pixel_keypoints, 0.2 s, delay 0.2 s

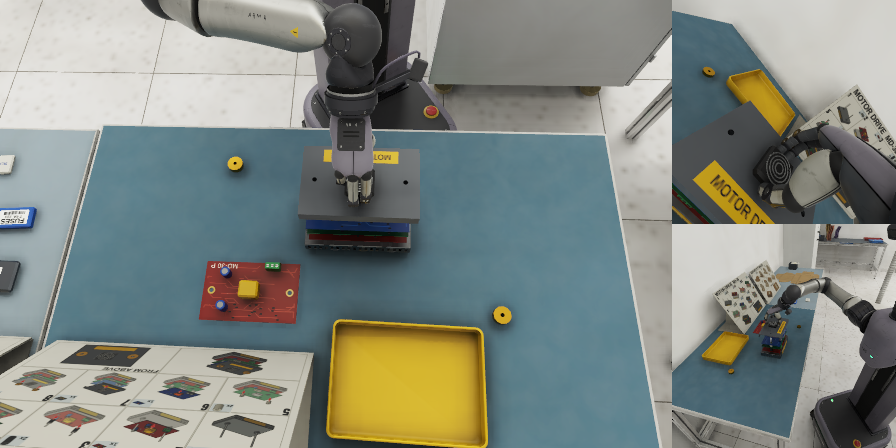R 34 -62 677, 5 36 93, -5 93 -36, 37, tips 13 15 104, 20 65 105, 5 65 105, -8 34 48. Base. Camera 775, -5 -36 -93

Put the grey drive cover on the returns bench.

R592336480579390480580429487t501521495i499489498m500489497r500501499 B500500500
